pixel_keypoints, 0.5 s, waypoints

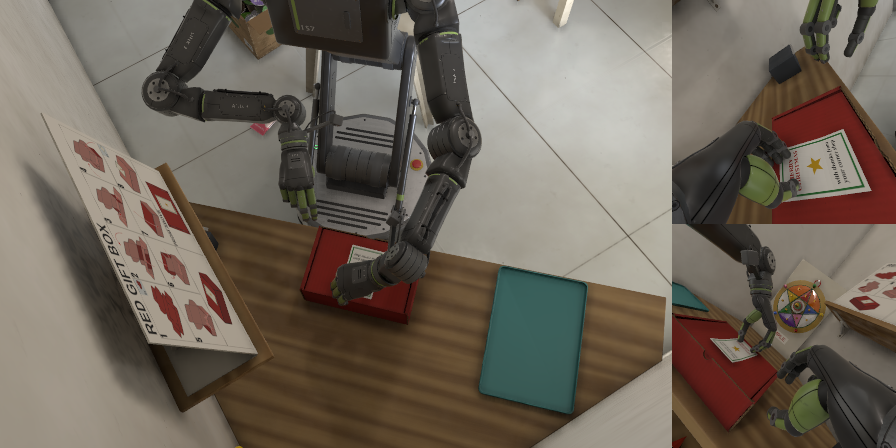R -59 -35 1489, 13 82 56, 4 56 -83, 40, tips 15 19 124, 24 74 125, 6 75 125, -10 40 66, -21 39 59. L 46 134 1452, 8 37 93, 100 -3 -8, 29, tips 15 -24 125, 21 -69 126, 4 -69 125, -12 -70 122, -27 -72 109. Base. Camera 2315, -9 -40 -91

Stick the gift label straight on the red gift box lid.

R465408500473465502473489498t500500500i500500500m500500500r500500500l500500500 L517549502534573502510575503t500500500i500499499m500488504l500500500 B500500500
